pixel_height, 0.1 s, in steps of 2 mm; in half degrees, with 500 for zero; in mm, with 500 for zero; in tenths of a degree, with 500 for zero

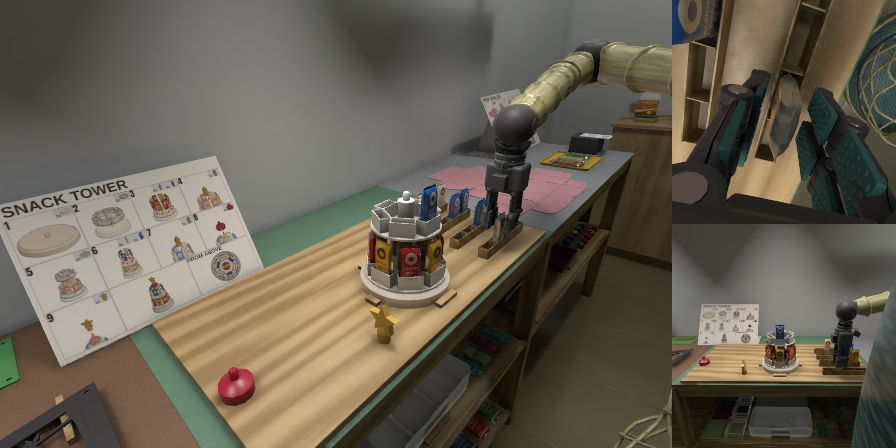R 378 384 791, 0 100 0, 70 0 -72, 34. Base. Camera 1246, -2 42 91, 100 5 0

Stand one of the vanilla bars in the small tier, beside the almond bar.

R499221431500500500474 B500500500
